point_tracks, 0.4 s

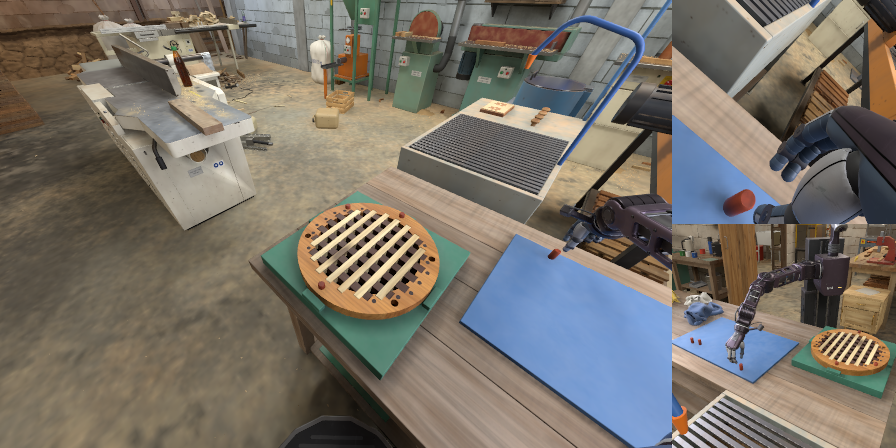R 600 49 610, 0 71 70, 69 -51 51, 27, tips 12 19 105, 20 59 105, 6 59 106, -9 33 55, -18 33 50. Base. Camera 538, 0 -71 -70
0: (605.2, 206.9, 0.526)
1: (566.3, 247.3, 0.598)
2: (569.7, 237.3, 0.622)
3: (0.012, 0.019, 0.105)
4: (0.020, 0.059, 0.105)
5: (0.006, 0.059, 0.106)
6: (-0.009, 0.033, 0.055)
7: (-0.018, 0.033, 0.050)
base: (0.000, 0.000, 0.000)

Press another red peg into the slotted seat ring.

0: (594.3, 213.8, 0.542)
1: (557.8, 252.6, 0.613)
2: (561.7, 242.8, 0.637)
5: (0.006, 0.060, 0.106)
7: (-0.018, 0.033, 0.051)
